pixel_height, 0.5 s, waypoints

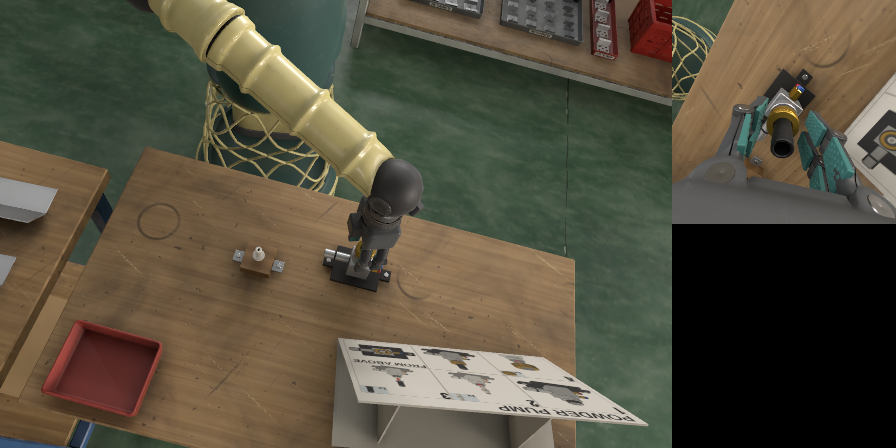R 174 858 390, 0 100 0, 16 0 -99, 51. Base. Camera 964, 12 88 45, 99 -14 0

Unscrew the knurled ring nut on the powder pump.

R365248106499487500449 B500500500
